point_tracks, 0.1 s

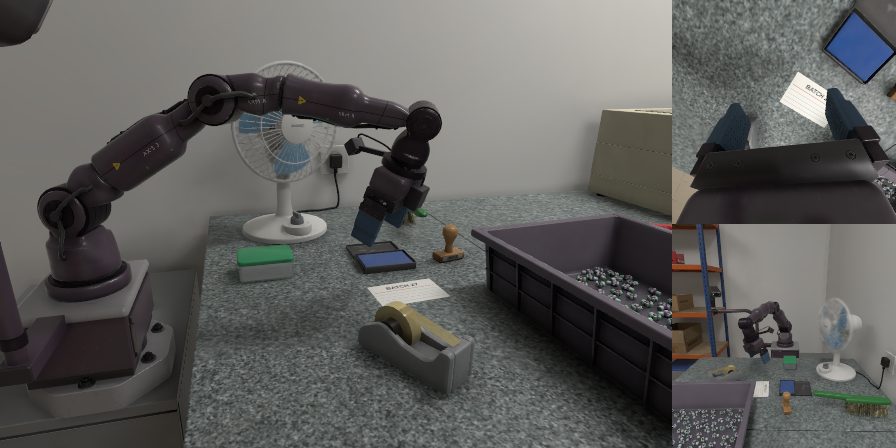R 71 2 713, -30 83 48, 53 -27 81, 94. Camera 361, 0 -95 -32
0: (405.8, 158.5, 0.656)
1: (361.7, 234.5, 0.667)
2: (392.9, 215.3, 0.759)

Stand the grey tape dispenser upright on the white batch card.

0: (413.2, 164.3, 0.614)
1: (372.8, 248.9, 0.623)
2: (408.3, 227.4, 0.712)
